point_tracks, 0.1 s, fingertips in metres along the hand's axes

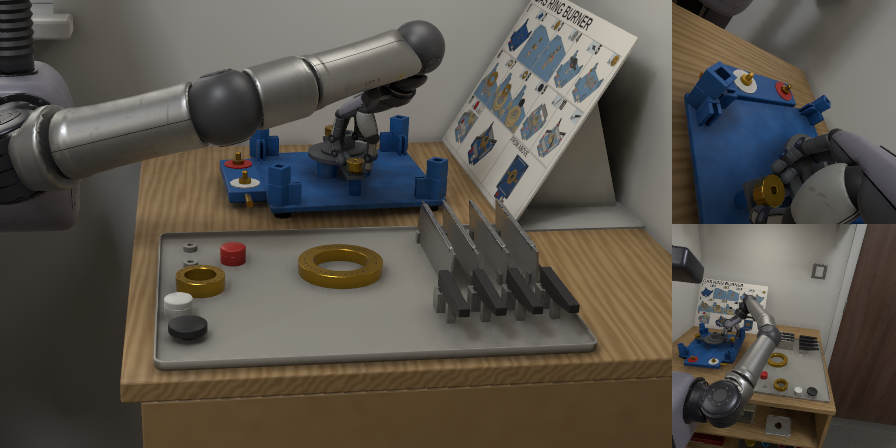R 27 -89 1579, -2 93 36, -69 -27 67, 32, tips 13 17 104, 20 61 105, 5 62 105, -9 34 56. Base. Camera 549, 2 -93 -36
0: (356.9, 76.2, 1.537)
1: (367.4, 164.1, 1.562)
2: (341.5, 155.4, 1.597)
3 thumb: (0.013, 0.017, 0.104)
4 index: (0.020, 0.061, 0.105)
5 middle: (0.005, 0.062, 0.105)
6 ring: (-0.009, 0.034, 0.056)
base: (0.000, 0.000, 0.000)

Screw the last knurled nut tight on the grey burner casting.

0: (357.0, 76.3, 1.535)
1: (368.1, 164.3, 1.560)
2: (341.0, 155.6, 1.595)
3 thumb: (0.012, 0.016, 0.104)
4 index: (0.020, 0.062, 0.105)
6 ring: (-0.008, 0.034, 0.056)
